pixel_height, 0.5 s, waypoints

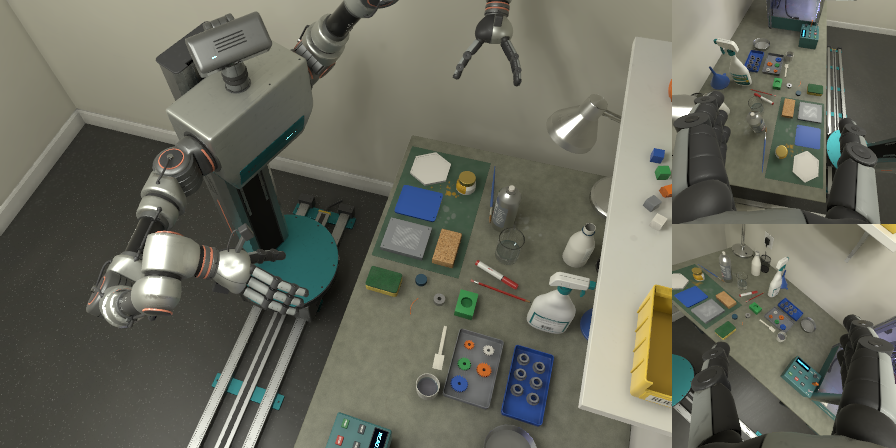R -184 1007 527, 82 57 7, 32 -36 -87, 126, tips 0 -75 145, 23 74 147, 0 74 147, -23 74 147. L 290 1083 1116, -18 59 -79, -97 1 23, 126, tips 0 76 145, 23 -74 147, 0 -74 147, -23 -74 147. Base. Camera 1551, -7 84 54, 100 9 0

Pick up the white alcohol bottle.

R285276544 L487075468500500500500 B485540341
